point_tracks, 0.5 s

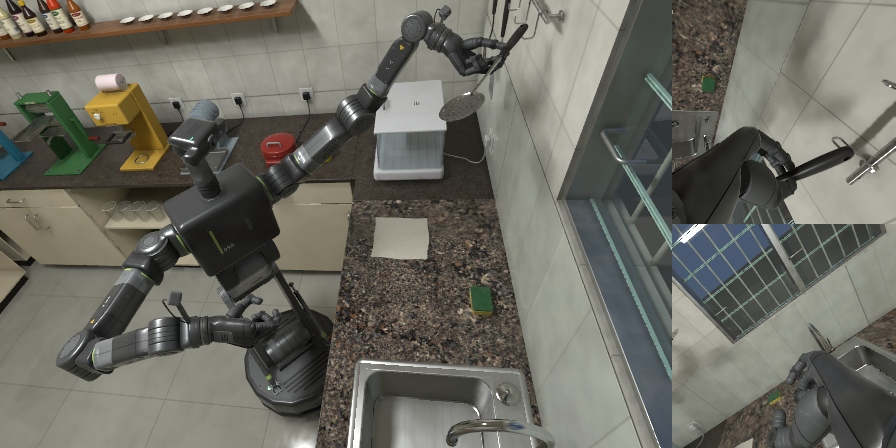R -146 181 860, 62 -39 68, 78 36 -51, 22, tips 17 21 106, 17 73 107, 6 43 74, -10 40 66, -22 39 60. L 404 -419 933, 73 18 -66, -41 -66 -63, 7, tips 16 -34 124, 24 -56 126, 6 -57 125, -10 -43 55, -22 -42 51. Camera 1206, -15 -68 -72
0: (226.5, 335.0, 0.779)
1: (263.5, 299.1, 0.871)
2: (276.5, 307.9, 0.850)
3: (0.017, 0.021, 0.106)
4: (0.017, 0.073, 0.107)
5: (0.006, 0.043, 0.074)
6: (-0.010, 0.040, 0.066)
7: (-0.022, 0.039, 0.060)
10: (454.5, 56.9, 1.012)
11: (499.8, 46.0, 0.925)
12: (501.4, 56.6, 0.942)
13: (0.016, -0.034, 0.124)
14: (0.024, -0.056, 0.126)
15: (0.006, -0.057, 0.125)
16: (-0.010, -0.043, 0.055)
17: (-0.022, -0.042, 0.051)

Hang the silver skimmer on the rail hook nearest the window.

0: (226.3, 335.1, 0.779)
1: (263.3, 299.1, 0.871)
2: (276.3, 307.8, 0.850)
3: (0.017, 0.022, 0.106)
4: (0.016, 0.073, 0.107)
7: (-0.021, 0.039, 0.060)
10: (455.4, 63.9, 1.026)
11: (499.9, 54.0, 0.938)
12: (501.3, 61.5, 0.951)
13: (0.021, -0.052, 0.118)
14: (0.022, -0.046, 0.123)
15: (0.005, -0.048, 0.121)
